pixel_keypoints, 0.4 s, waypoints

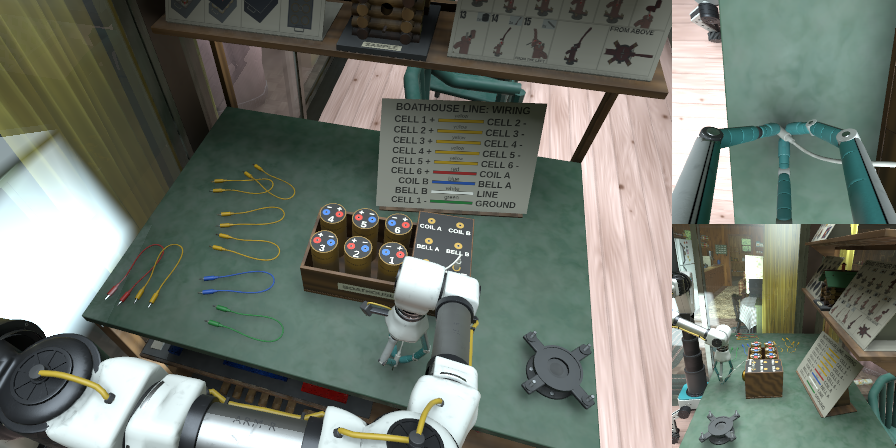R 134 295 991, -2 67 74, 70 -52 49, 9, tips 0 -12 199, 9 4 200, -9 6 200. Base. Camera 992, -3 -62 -78

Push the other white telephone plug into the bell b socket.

R543696470553705497559694484t500504499i489497497m510493496
